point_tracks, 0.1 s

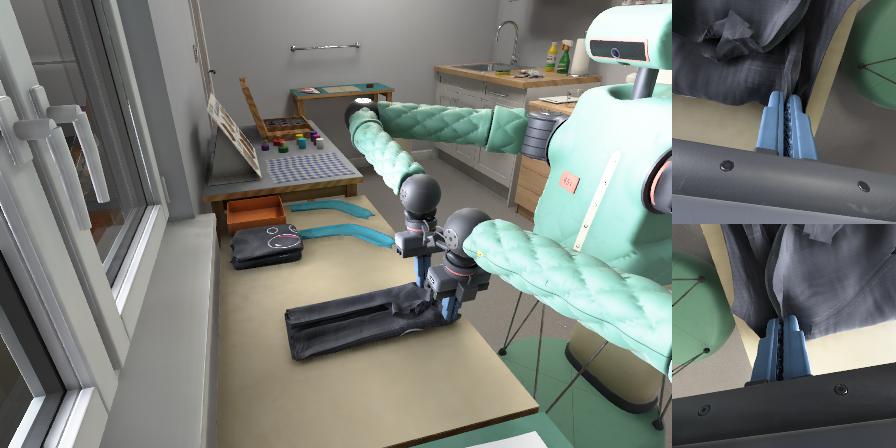R 203 132 942, 9 95 29, -97 15 -19, 3. L 237 183 837, 0 80 59, 97 -15 19, 4. Base. Camera 577, -4 -89 -45
0: (420.5, 230.9, 0.907)
1: (426.3, 278.7, 0.944)
2: (417.3, 280.4, 0.940)
10: (459.3, 268.3, 0.766)
11: (454.0, 309.7, 0.840)
12: (443.7, 311.9, 0.835)
base: (0.000, 0.000, 0.000)

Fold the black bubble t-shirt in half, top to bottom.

0: (417.7, 222.5, 0.895)
1: (424.2, 271.1, 0.932)
2: (416.0, 272.8, 0.928)
10: (456.0, 258.9, 0.754)
11: (451.4, 301.8, 0.827)
12: (442.2, 303.8, 0.824)
